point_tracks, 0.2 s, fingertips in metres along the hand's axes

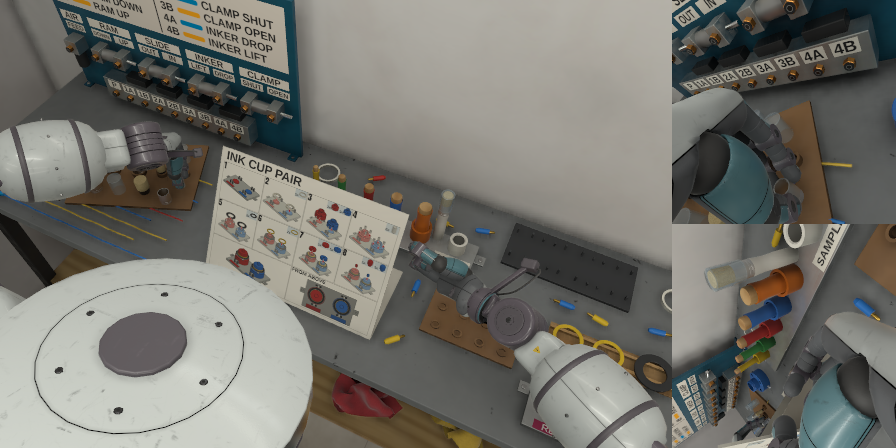R 141 42 1062, -82 -57 10, 4 12 99, 11, tips 24 36 133, 26 80 136, 9 55 93. L -381 -113 1331, 0 60 80, 19 78 -59, 10, tips 22 -41 153, 34 -71 155, 9 -71 155. Base. Camera 1059, 1 -61 -80
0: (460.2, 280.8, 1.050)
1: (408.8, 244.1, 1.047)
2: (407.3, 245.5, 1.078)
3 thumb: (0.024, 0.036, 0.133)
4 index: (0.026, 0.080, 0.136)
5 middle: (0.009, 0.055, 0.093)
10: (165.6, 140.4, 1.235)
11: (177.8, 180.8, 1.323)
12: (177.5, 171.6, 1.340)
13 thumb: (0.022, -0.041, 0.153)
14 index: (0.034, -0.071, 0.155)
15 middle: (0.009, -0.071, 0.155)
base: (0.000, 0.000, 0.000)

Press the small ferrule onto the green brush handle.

0: (460.3, 280.9, 1.050)
1: (408.8, 244.2, 1.046)
2: (407.3, 245.6, 1.078)
4 index: (0.026, 0.080, 0.135)
10: (162.1, 125.3, 1.201)
11: (175.2, 166.7, 1.290)
12: (175.1, 160.7, 1.302)
13 thumb: (0.022, -0.048, 0.151)
14 index: (0.034, -0.068, 0.154)
15 middle: (0.008, -0.067, 0.153)
